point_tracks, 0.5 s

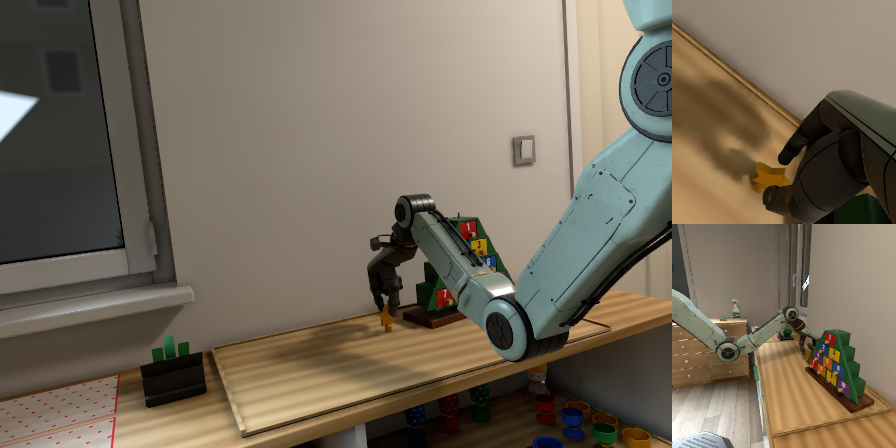R 121 196 1112, 9 99 10, -41 -6 91, 16, tips 20 31 149, 20 80 150, 8 52 90, -13 48 80. Base. Camera 391, -10 -99 -10
0: (381.4, 255.8, 1.100)
1: (389.6, 307.0, 1.096)
2: (381.9, 303.7, 1.129)
3: (0.020, 0.031, 0.149)
4: (0.020, 0.080, 0.150)
5: (0.008, 0.052, 0.090)
6: (-0.013, 0.048, 0.080)
base: (0.000, 0.000, 0.000)

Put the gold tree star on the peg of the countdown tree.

0: (381.8, 259.6, 1.101)
1: (389.9, 310.8, 1.097)
2: (382.3, 307.4, 1.129)
3: (0.020, 0.033, 0.149)
4: (0.020, 0.079, 0.150)
5: (0.008, 0.053, 0.089)
